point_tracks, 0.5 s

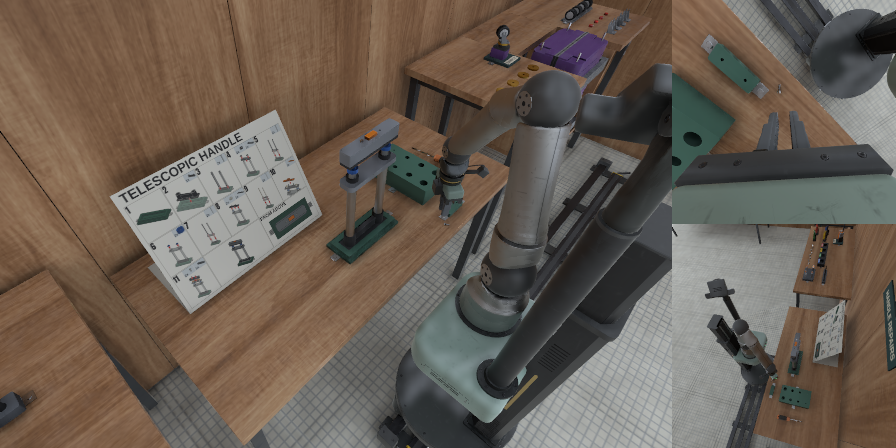R 329 -45 1219, 4 68 73, 11 72 -68, 15. Base. Camera 1633, 0 -67 -74
0: (449.6, 178.2, 1.131)
1: (441.3, 204.3, 1.231)
2: (444.6, 212.2, 1.207)
base: (0.000, 0.000, 0.000)

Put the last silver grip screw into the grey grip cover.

0: (456.3, 178.8, 1.143)
1: (447.4, 204.3, 1.244)
2: (447.3, 212.1, 1.221)
